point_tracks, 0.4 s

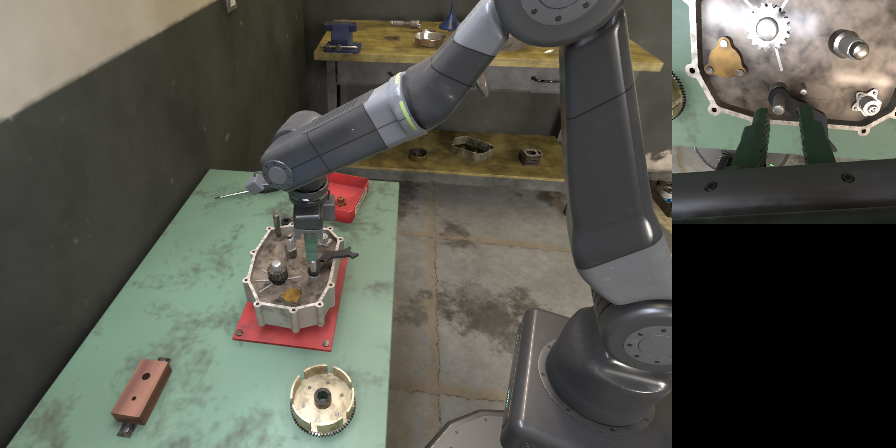R -45 46 756, 2 77 64, -3 -64 77, 25. Camera 676, -1 -77 -64
0: (307.1, 195.6, 0.679)
1: (310.8, 255.9, 0.739)
2: (311.1, 239.4, 0.773)

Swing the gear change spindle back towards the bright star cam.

0: (307.4, 213.2, 0.698)
1: (312.0, 270.8, 0.758)
2: (310.7, 254.3, 0.792)
